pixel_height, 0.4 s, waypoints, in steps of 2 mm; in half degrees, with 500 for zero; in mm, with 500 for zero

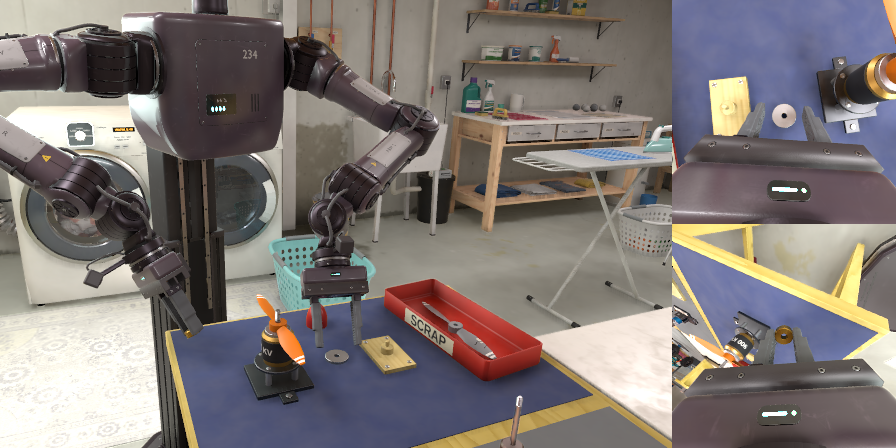R -224 440 782, 52 84 -17, -55 47 69, 25. L 18 467 801, 11 83 -55, -98 0 -18, 54. Camera 1366, 1 31 95, 100 -3 0

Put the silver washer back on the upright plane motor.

R190325463500500500475 L336350438
